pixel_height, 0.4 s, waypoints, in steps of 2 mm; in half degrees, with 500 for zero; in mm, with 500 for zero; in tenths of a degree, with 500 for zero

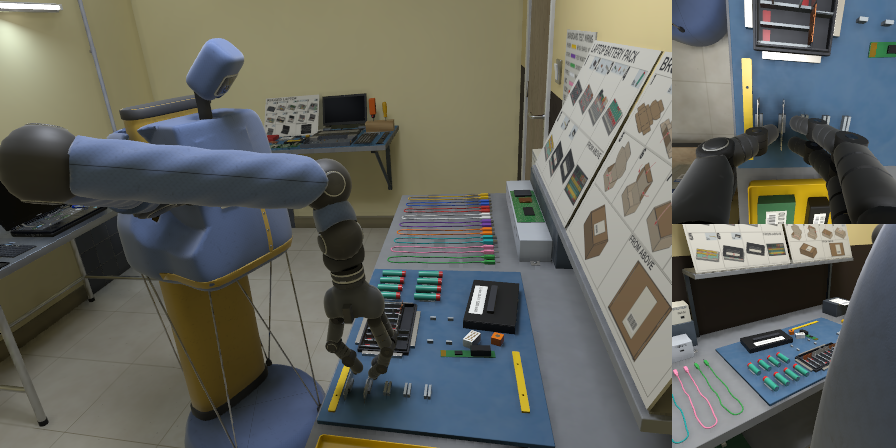R -4 587 764, 8 100 -2, 96 -9 -25, 13, tips 0 -19 176, 15 17 178, -15 17 178. Base. Camera 1454, -4 36 93, 99 10 0

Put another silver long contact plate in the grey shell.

R366374421499500501500t500500500i500500500m500499500 B500500500
